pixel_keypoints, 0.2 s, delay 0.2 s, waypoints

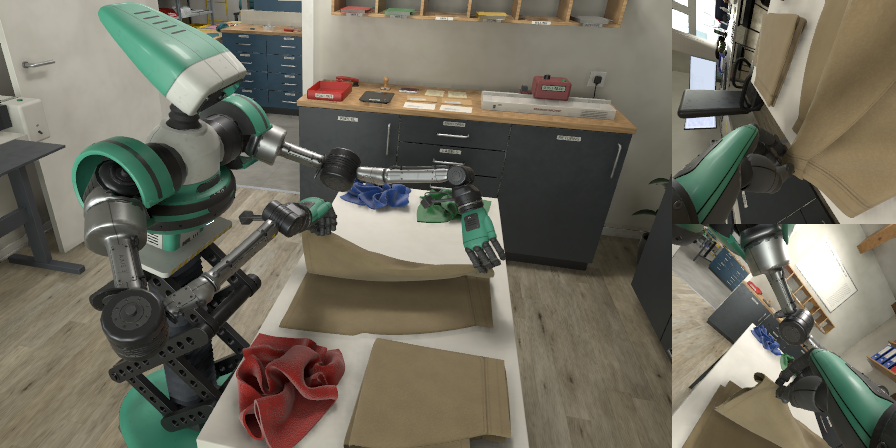R -45 17 1184, 27 58 77, 23 -81 53, 0, tips 15 48 124, 22 61 127, 3 45 124, -12 47 122, -28 49 109. L 364 96 1186, 52 74 42, 25 -60 76, 0, tips 19 -46 123, 22 -62 125, 4 -47 124, -13 -51 121, -28 -52 109. Base. Camera 1520, 2 -88 -47

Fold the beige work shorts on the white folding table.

R458504480475548486477537485t501515494i499486495m501497498r500501500l500500500 L626520488647568491647577491t500474485i499515495m502507496r500500500l500500500 B500500500
